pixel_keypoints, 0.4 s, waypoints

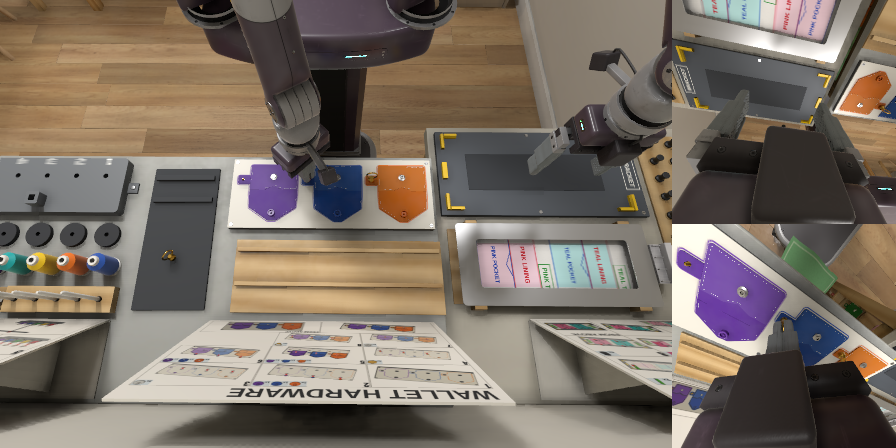R -61 -104 700, 0 32 95, 72 -66 22, 3. L 376 -97 563, 0 32 95, -100 -1 1, 94. Base. Camera 682, 0 -32 -95

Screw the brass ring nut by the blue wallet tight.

R464375501460434496479411505 L787344500694409500764410500 B500500500
